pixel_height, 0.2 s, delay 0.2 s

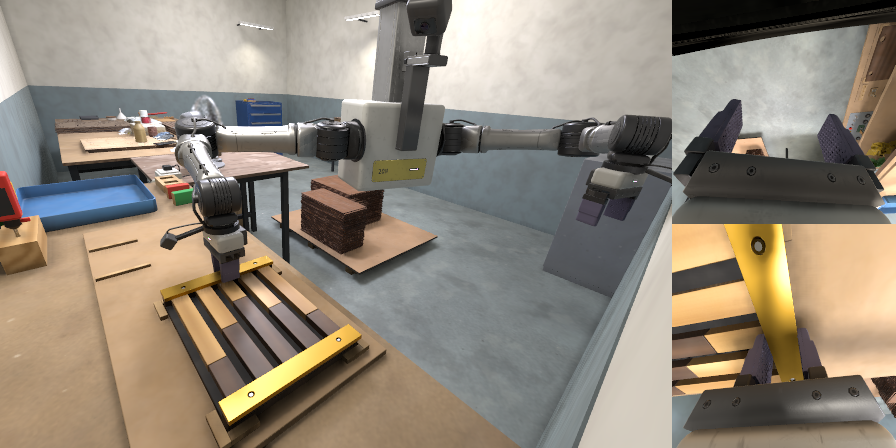R -225 380 566, -1 100 -1, -65 0 76, 33. L 603 227 615, 0 100 0, -92 0 -39, 94. Base. Camera 436, 2 41 91, 100 -5 0

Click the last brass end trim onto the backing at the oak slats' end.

R226275040501500499467 L601214209 B500500500
